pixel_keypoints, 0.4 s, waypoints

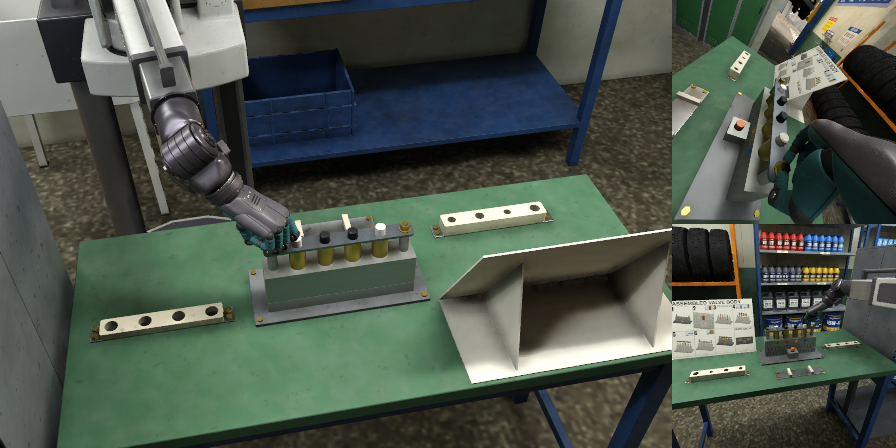R -114 42 1235, 1 75 67, 98 13 -17, 0, tips 18 34 104, 19 61 105, 7 36 87, -8 31 78, -18 32 70. Base. Camera 1014, -1 -74 -68

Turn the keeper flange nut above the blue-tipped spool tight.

R427455500429529504436539497t501509495i502490494m500497494r500499494l502499495 B500500500
